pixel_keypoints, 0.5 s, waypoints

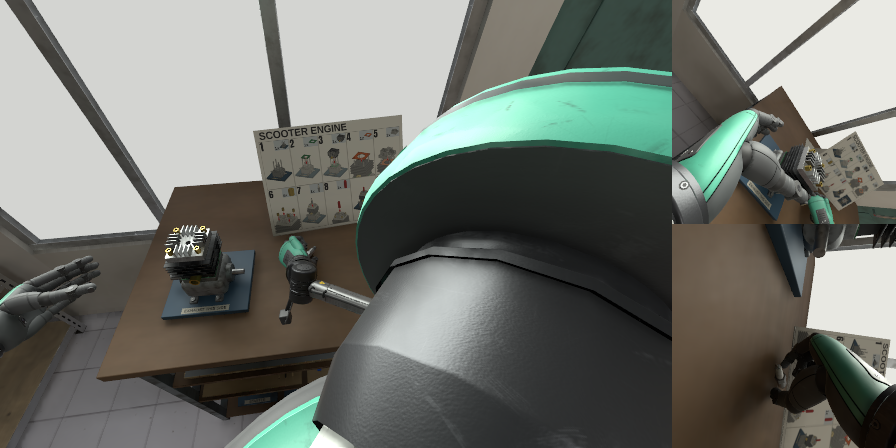R -81 88 774, 40 -1 92, -84 -41 36, 20, tips 14 22 124, 15 71 125, 6 43 74, -10 40 66, -22 39 59. L -445 91 496, 75 -40 53, 65 26 -72, 96, tips 15 12 123, 21 -106 124, 4 -106 125, -13 -107 122, -28 -104 102. Base. Head -54 48. Camera 643, 0 -67 -74

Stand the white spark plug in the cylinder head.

R445555498475550500465543496t501505500i500494500m500500500r500500500l500500500 L159632500 B500500500
